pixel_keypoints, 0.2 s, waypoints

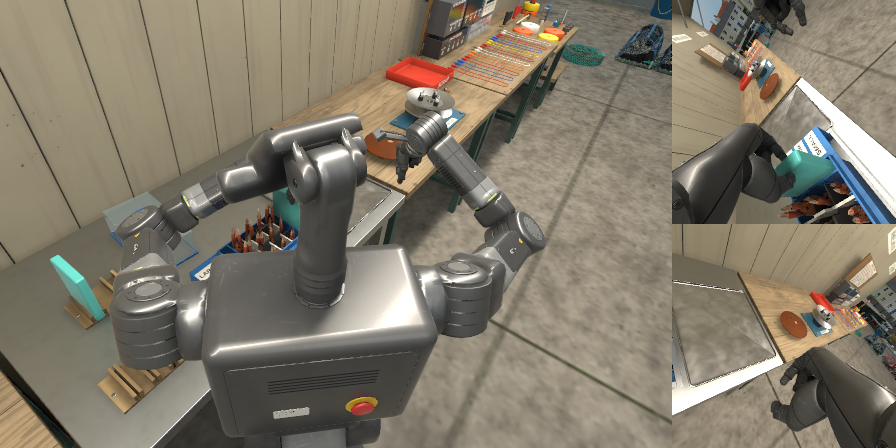R 175 -135 1094, -8 73 68, 3 -68 73, 14, tips 15 27 124, 15 67 125, 6 44 74, -10 40 66, -21 39 59. L -108 -70 1069, -23 61 76, -59 53 -61, 6, tips 15 -33 124, 15 -64 125, 7 -45 63, -10 -43 56, -22 -42 51. Base. Camera 1753, 7 -73 -68

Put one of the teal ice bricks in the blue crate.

R571369500562430503561421497t500500500i499499500m500500500r500500500l500500500 L467427520457475521462470516t502472488i506531486m500501500r500500500l500500500 B500500500
